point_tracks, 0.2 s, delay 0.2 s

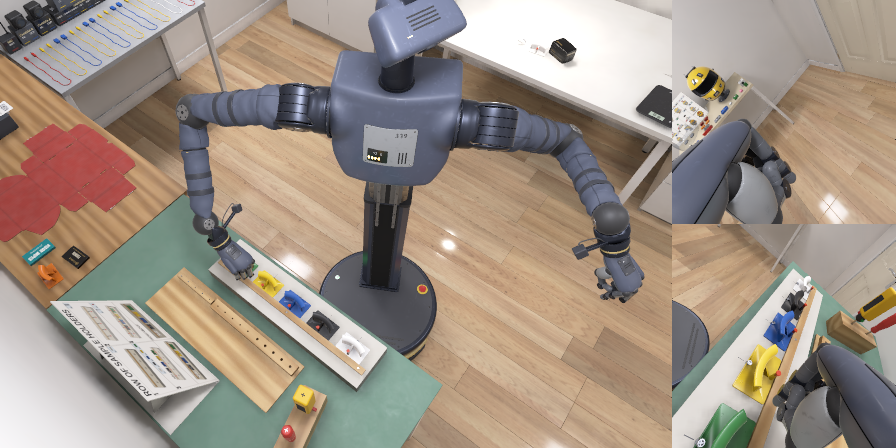R -278 146 1507, 3 55 84, 78 51 -37, 0, tips 21 44 80, 17 48 125, 6 44 74, -10 40 66, -22 39 60. L 660 175 1175, 3 55 83, -53 -70 48, 0, tips 21 -44 80, 18 -47 124, 6 -44 74, -10 -40 66, -22 -38 60. Base. Camera 1444, -3 -55 -84
0: (239.1, 250.4, 1.407)
1: (244.4, 267.8, 1.511)
2: (249.0, 271.2, 1.504)
3: (0.021, 0.044, 0.080)
4: (0.017, 0.048, 0.125)
5: (0.006, 0.044, 0.074)
6: (-0.010, 0.040, 0.066)
7: (-0.022, 0.039, 0.060)
10: (627.2, 271.6, 1.075)
11: (600.7, 291.3, 1.180)
12: (607.2, 297.6, 1.170)
13: (0.021, -0.044, 0.080)
14: (0.018, -0.047, 0.124)
15: (0.006, -0.044, 0.074)
16: (-0.010, -0.040, 0.066)
17: (-0.022, -0.038, 0.060)
base: (0.000, 0.000, 0.000)

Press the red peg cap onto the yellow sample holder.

0: (252.6, 261.7, 1.396)
1: (257.1, 278.5, 1.500)
2: (261.7, 282.0, 1.493)
3: (0.021, 0.045, 0.080)
4: (0.017, 0.048, 0.124)
7: (-0.023, 0.039, 0.060)
10: (627.2, 271.9, 1.075)
11: (600.7, 291.5, 1.180)
12: (607.2, 297.8, 1.170)
13: (0.022, -0.044, 0.080)
14: (0.017, -0.049, 0.125)
15: (0.006, -0.043, 0.074)
16: (-0.010, -0.040, 0.067)
17: (-0.023, -0.039, 0.060)
